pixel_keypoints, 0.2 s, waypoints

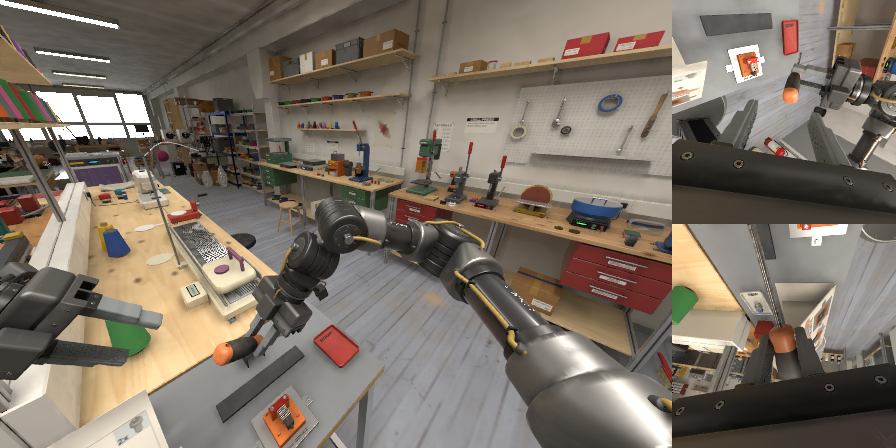R -156 230 437, -55 83 11, 70 53 -48, 26. L -276 156 306, 55 52 65, 69 -72 -2, 60. Base. Camera 672, 0 -92 -40

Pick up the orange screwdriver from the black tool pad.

R455597458417664445419678462 L222630596353629567318688574 B501500500
